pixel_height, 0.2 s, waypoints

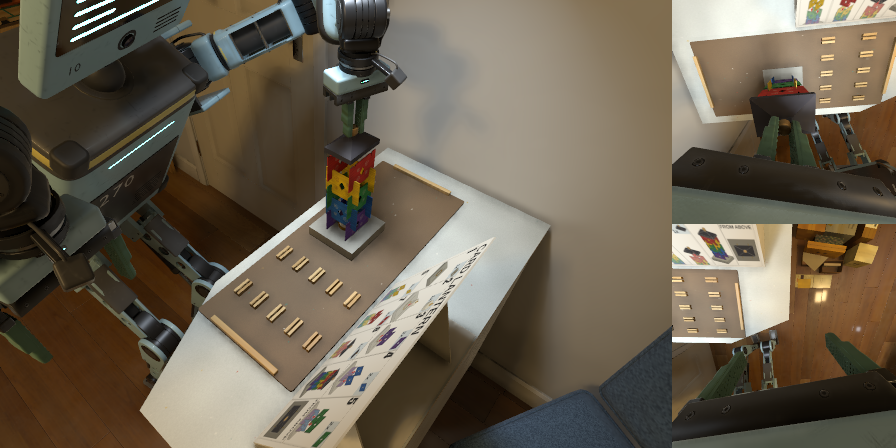R -273 415 264, 0 100 0, -43 0 -90, 110. L 45 456 700, 0 100 0, -84 0 -54, 16. Base. Camera 757, 2 72 69, 100 -3 0

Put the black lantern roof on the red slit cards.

R084306342 L353128298500500499484
